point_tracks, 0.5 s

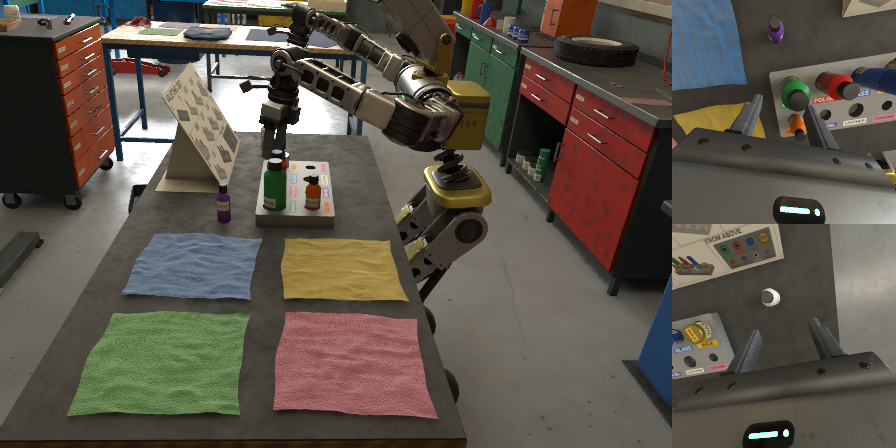R -163 -461 1813, -31 85 43, -6 -46 88, 66. L -148 -177 1321, -22 84 50, 31 -43 85, 58. Base. Camera 1474, 6 -89 -46
0: (295.1, 43.1, 1.762)
1: (284.2, 83.0, 1.775)
2: (284.8, 76.6, 1.851)
10: (280.5, 99.2, 1.261)
11: (278.5, 142.6, 1.354)
12: (264.9, 153.1, 1.288)
base: (0.000, 0.000, 0.000)

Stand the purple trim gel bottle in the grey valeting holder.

0: (295.1, 43.0, 1.762)
1: (284.2, 83.0, 1.774)
2: (284.8, 76.6, 1.851)
10: (244.4, 107.0, 1.264)
11: (250.1, 150.0, 1.357)
12: (226.9, 158.7, 1.299)
